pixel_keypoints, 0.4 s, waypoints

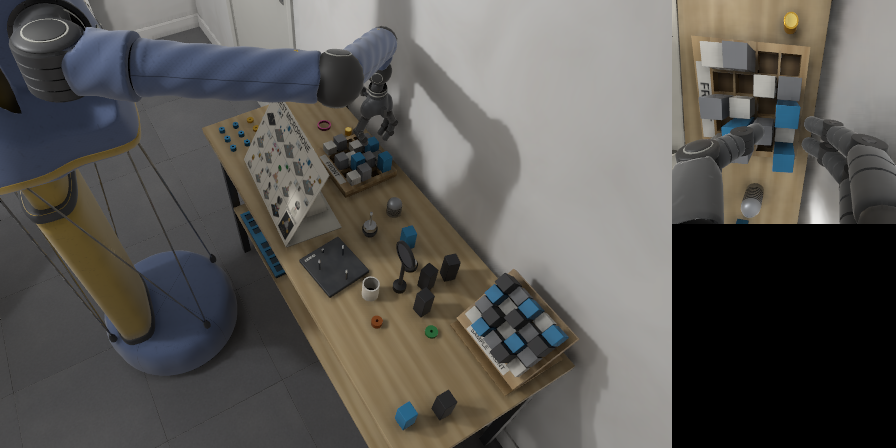R 130 -296 1706, 1 60 80, 86 -41 30, 51, tips 0 -38 177, 15 36 178, -15 36 179. Base. Camera 1296, 0 -61 -79

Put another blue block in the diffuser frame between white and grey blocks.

R553366437539414440561402441t500500500i500500500m500500500 B500500500
